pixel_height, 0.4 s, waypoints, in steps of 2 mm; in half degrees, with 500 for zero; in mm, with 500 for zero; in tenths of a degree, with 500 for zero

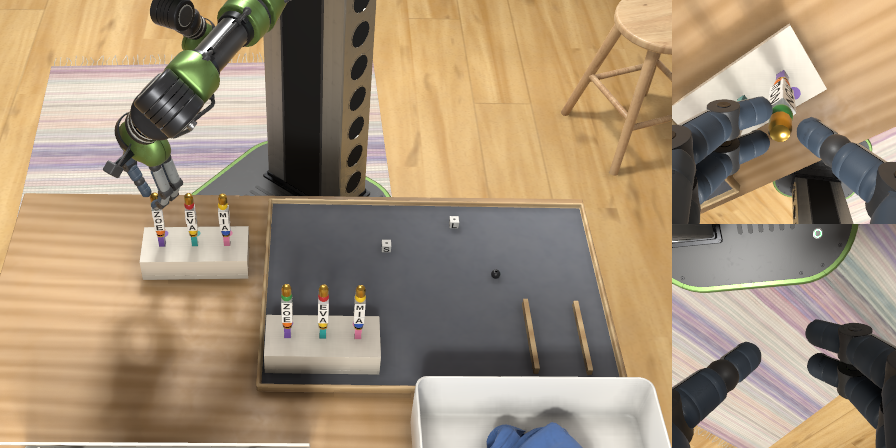R -288 1461 1845, -1 100 0, -62 0 -78, 27, tips 0 -23 145, 12 22 147, -12 22 147. L -271 1114 1107, 1 100 0, -81 1 59, 15, tips 0 17 145, 12 -16 146, -12 -16 146. Base. Camera 2102, 2 73 68, 100 -2 0

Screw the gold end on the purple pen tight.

R201077320500500500499t500500500i500500500m500500500 L152193494499395499499t500500500i500501501m500499500 B500500500
